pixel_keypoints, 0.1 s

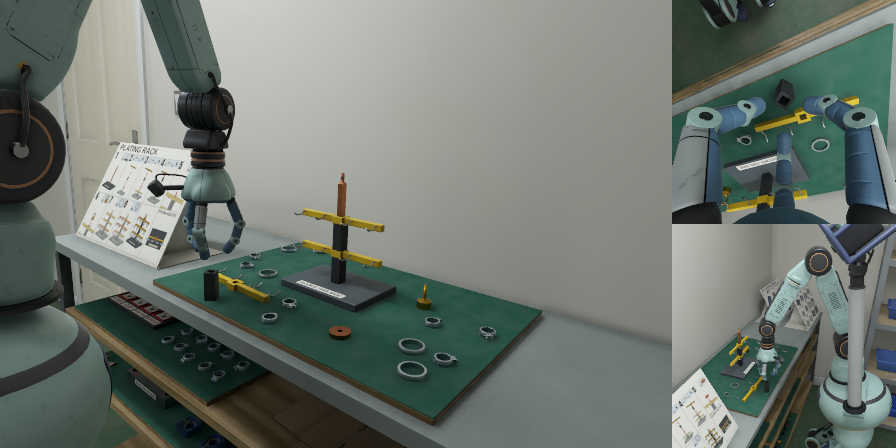R -235 44 836, -4 97 22, 4 -22 97, 46, tips 0 -30 146, 27 15 147, -26 15 147. Base. Camera 356, 4 -97 -23

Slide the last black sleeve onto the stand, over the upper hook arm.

R373442501370544505380531498t500500500i500500500m499500500
